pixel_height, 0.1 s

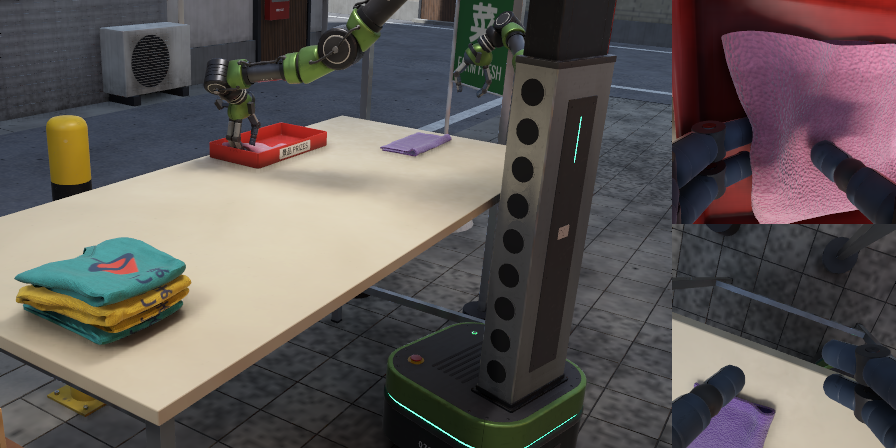R 462 455 2526, -12 99 9, 98 14 -16, 47, tips 0 -33 146, 12 31 147, -12 31 147. L -229 560 2102, 10 98 16, 53 -19 82, 32, tips 0 25 145, 12 -24 147, -12 -24 146. Base. Camera 603, 1 35 94, 100 -4 0

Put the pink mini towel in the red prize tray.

R469089148500500500500t500500500i500500500m500500500 L245143045500500500510t500505500i500494500m500494500 B500500500
